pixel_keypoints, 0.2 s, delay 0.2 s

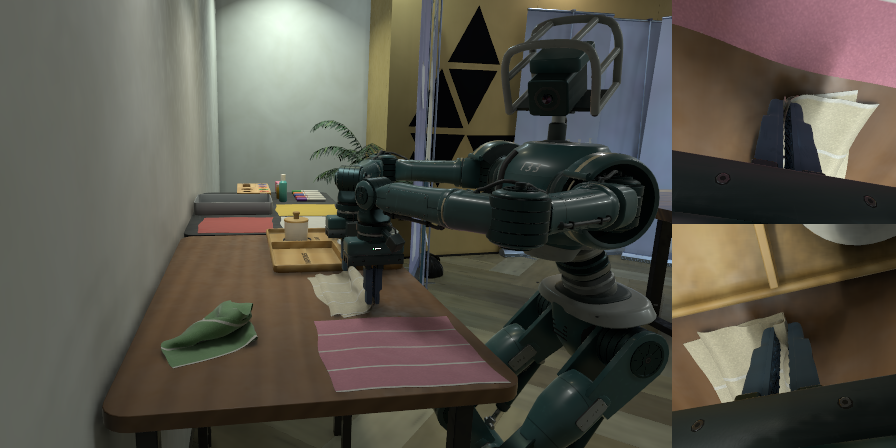R 31 99 1245, -2 98 21, 98 -2 18, 9. L 72 146 1029, -1 98 21, -98 3 -18, 4. Base. Camera 1185, 2 -98 -21

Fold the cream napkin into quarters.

R515493502509566502518565501 L538528503533615504542614503 B500500500
